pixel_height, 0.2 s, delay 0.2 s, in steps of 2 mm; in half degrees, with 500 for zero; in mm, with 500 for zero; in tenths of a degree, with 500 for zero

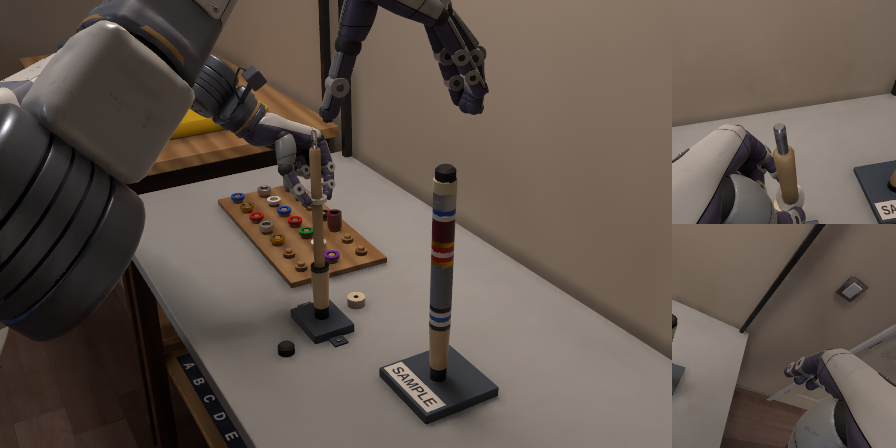R 48 197 639, 0 100 0, 98 0 19, 96, tips 15 -12 123, 21 106 124, 4 106 125, -13 107 122, -28 104 102. L -41 457 1031, 31 87 -39, -79 0 -62, 12, tips 15 -26 124, 15 -63 125, 7 -45 63, -10 -43 56, -22 -42 51. Base. Camera 1424, -1 44 90, 100 3 0

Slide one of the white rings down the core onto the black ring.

R397099613 L318246439500500500488t502484496i502513496m500500500r500500500l500500499 B500500500
